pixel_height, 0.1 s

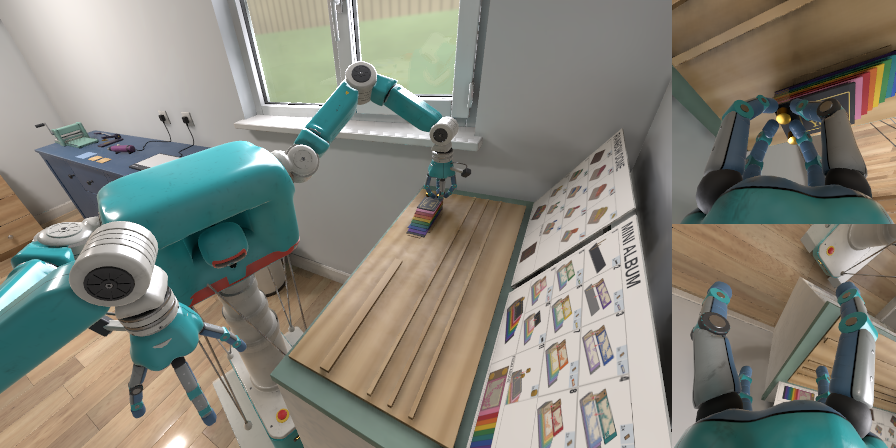R -258 403 253, -1 100 0, 80 1 60, 126, tips 0 -73 123, 72 0 123, 0 72 123, -72 0 123. L 276 544 919, 0 100 1, -14 1 -99, 23, tips 0 18 123, 18 0 123, 0 -18 124, -18 0 123. Base. Camera 611, -7 56 83, 99 13 0

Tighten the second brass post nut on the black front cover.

R192374208 L439194067500500500491t500496500i495500500m500506500r505500500 B500500500
